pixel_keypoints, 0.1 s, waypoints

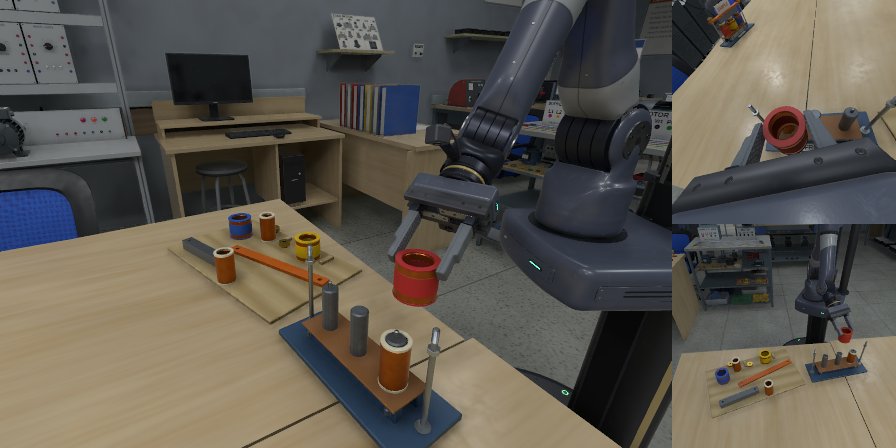R 104 45 449, -53 77 -36, -77 -26 58, 57. Base. Camera 1160, 1 -92 -39

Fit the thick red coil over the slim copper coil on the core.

R622461483611584485560557473 B500500500
